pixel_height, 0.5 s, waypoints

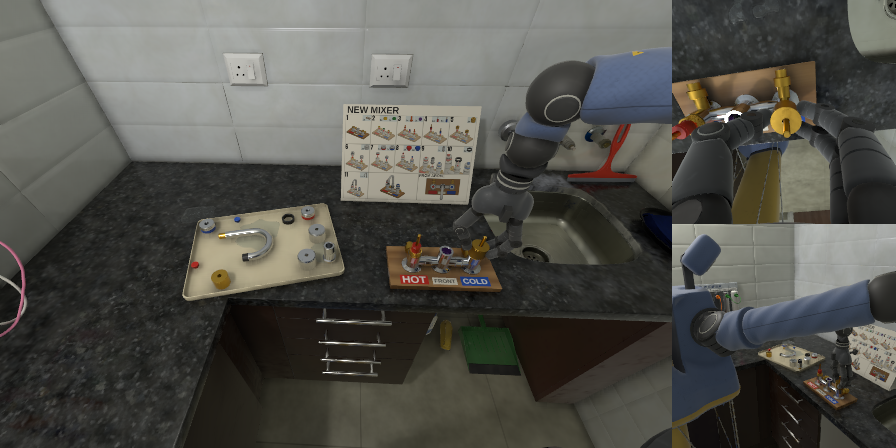R 342 519 461, -1 100 0, 97 0 -24, 29, tips 0 -26 176, 15 25 178, -15 26 178. Base. Head -6 44. Camera 619, 0 70 72, 100 0 0

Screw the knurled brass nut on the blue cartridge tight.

R479244099500609500485t500512496i500492497m500491497 B500500500 E501500
